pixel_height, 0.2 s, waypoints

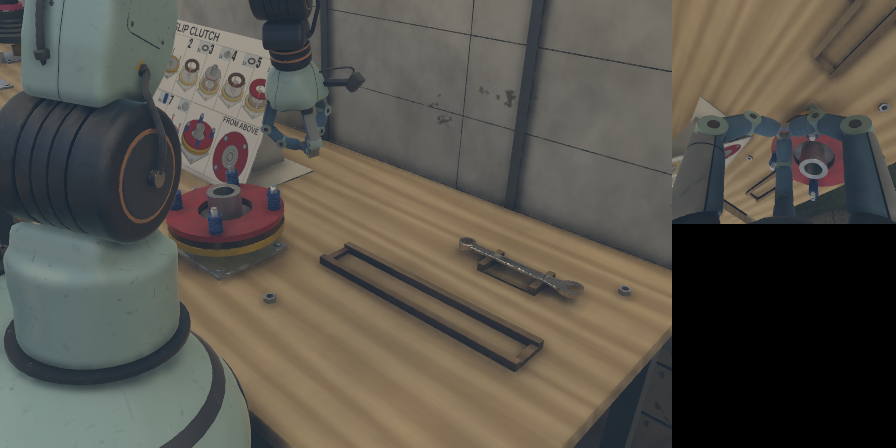R -51 375 936, 9 97 20, -60 22 -77, 13, tips 0 -14 131, 13 7 131, -12 7 131. Base. Camera 544, 0 48 88, 100 0 0

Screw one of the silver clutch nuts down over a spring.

R279162153480477505487t500505497i493497496m505495496 B500500500
